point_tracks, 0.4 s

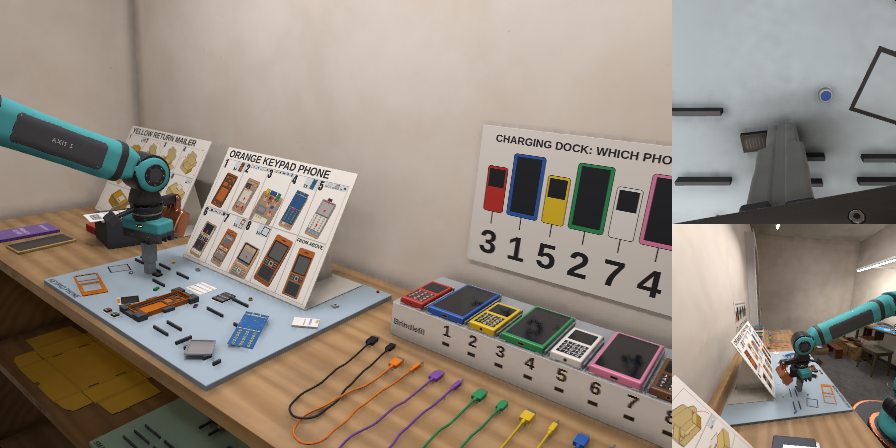R -426 101 1247, -5 96 29, -89 -17 43, 0. Base. Camera 496, 5 -96 -28
0: (146.5, 216.6, 1.213)
1: (152.4, 267.9, 1.243)
2: (145.9, 266.0, 1.251)
base: (0.000, 0.000, 0.000)

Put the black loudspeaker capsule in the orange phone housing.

0: (151.5, 217.9, 1.206)
1: (157.4, 269.4, 1.236)
2: (150.8, 267.6, 1.245)
